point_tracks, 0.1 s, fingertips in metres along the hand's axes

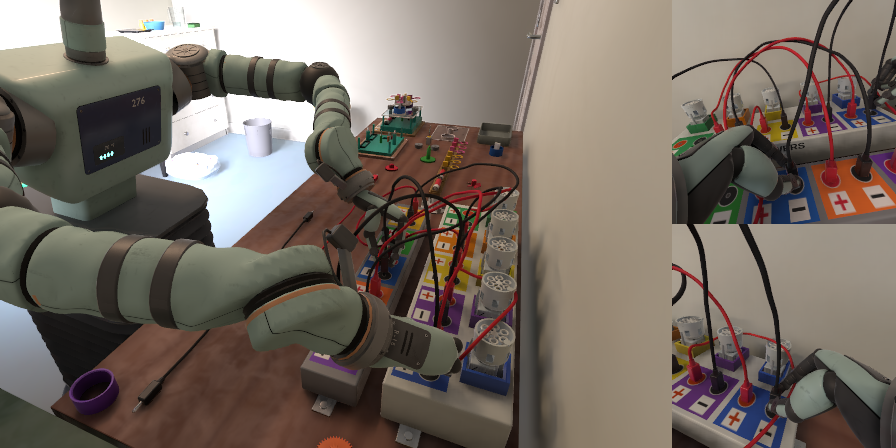R 103 142 429, 27 42 87, 90 22 -39, 2, tips 12 29 105, 13 49 106, 6 38 52. L 79 57 624, -5 100 -8, -99 -4 10, 1, tips 12 -29 104, 13 -47 106, 6 -38 53. Base. Camera 437, -1 -86 -51
0: (420.9, 334.6, 0.325)
1: (420.1, 350.3, 0.433)
2: (440.1, 357.3, 0.425)
3 thumb: (0.012, 0.029, 0.105)
4 index: (0.013, 0.049, 0.106)
5 middle: (0.006, 0.038, 0.052)
10: (387.9, 183.9, 0.634)
11: (378.0, 258.4, 0.625)
12: (391.6, 259.1, 0.622)
13 thumb: (0.012, -0.029, 0.104)
14 index: (0.013, -0.047, 0.106)
15 middle: (0.006, -0.038, 0.053)
base: (0.000, 0.000, 0.000)

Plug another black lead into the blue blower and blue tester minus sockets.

0: (421.3, 337.5, 0.325)
1: (421.2, 352.8, 0.433)
2: (439.3, 359.2, 0.426)
3 thumb: (0.014, 0.043, 0.100)
4 index: (0.015, 0.035, 0.101)
10: (387.9, 184.4, 0.634)
11: (378.3, 258.9, 0.625)
12: (391.4, 259.5, 0.623)
13 thumb: (0.015, -0.051, 0.095)
14 index: (0.017, -0.026, 0.096)
